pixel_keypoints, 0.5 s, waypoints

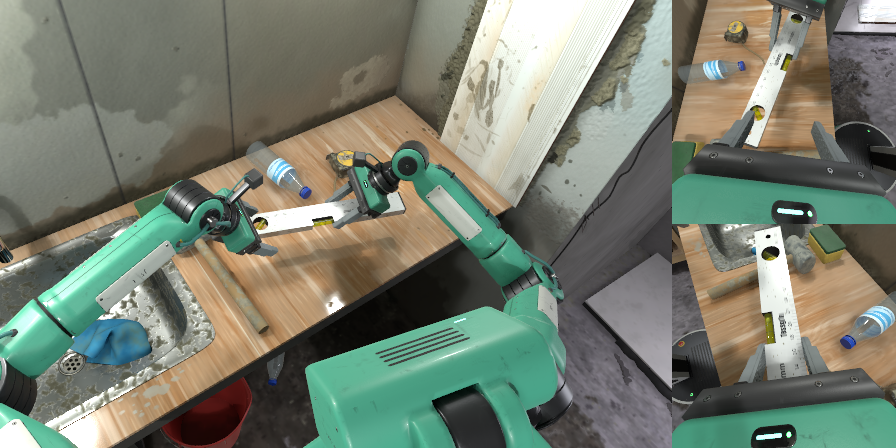R -2 -25 1169, -74 50 45, -29 -84 46, 50. L -146 13 1023, 38 19 90, 46 81 -37, 85. Camera 1925, 10 -62 -78

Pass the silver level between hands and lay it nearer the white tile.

R570413533527459545528428545 L345501444399555449377486451
